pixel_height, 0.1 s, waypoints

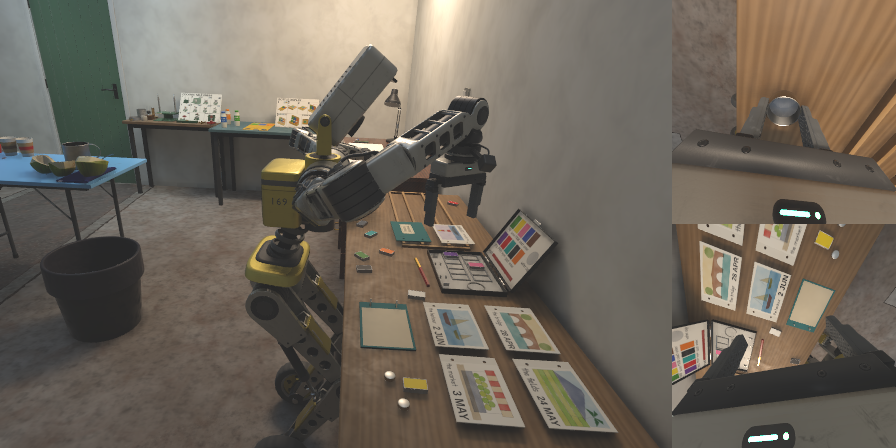R 254 288 773, 0 100 0, -88 0 -48, 110. L 143 572 1664, 0 100 0, 100 0 -5, 43. Base. Camera 596, 2 38 93, 100 -4 0

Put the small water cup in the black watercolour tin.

R450215307 L365193074500499500490 B500500500
